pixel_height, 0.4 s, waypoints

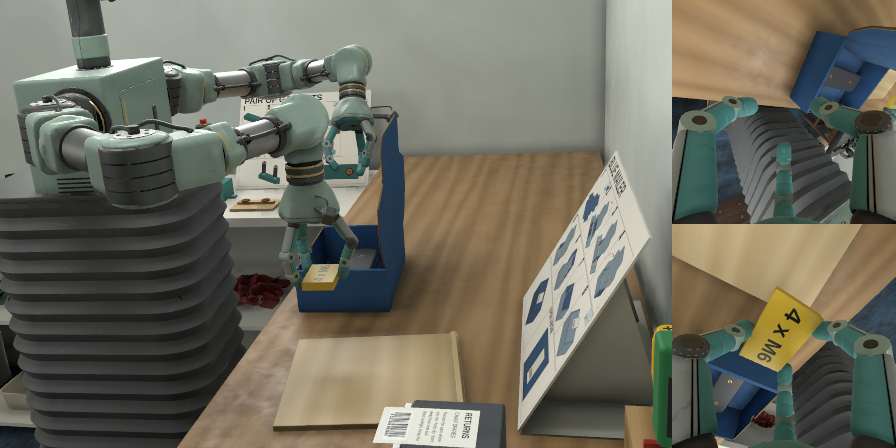R -74 456 1191, 0 100 0, -99 0 14, 61, tips 0 -43 147, 35 20 146, -28 17 146. L 1 411 1696, -7 87 -49, 65 -34 -68, 62, tips 0 39 147, 34 -19 147, -33 -19 147. Base. Camera 583, -3 30 95, 100 9 0

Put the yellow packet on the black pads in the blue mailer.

R333237126501503500485t500512498i500494499m504489498 L353164172500500500501t500500500i500500500m500500500 B500500500
